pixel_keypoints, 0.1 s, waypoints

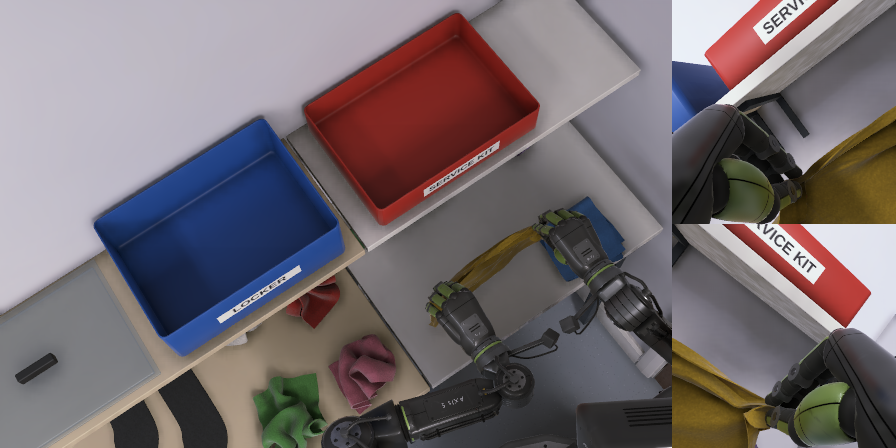R 380 8 1751, -33 -31 89, -44 -79 -44, 0, tips 14 39 125, 21 51 126, 4 52 127, -13 47 121, -27 49 109. L 203 124 1731, -33 -31 89, 45 78 43, 0, tips 15 -41 124, 22 -54 126, 3 -51 124, -13 -47 122, -28 -49 109. Base. Camera 1932, -10 -37 -92

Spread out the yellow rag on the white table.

R739539499705511499701499499t504532485i498482492m500490494r500501500l500500500 L640639498611606498607594498t504471486i498519491m501505498r500499500l501500500 B500500500
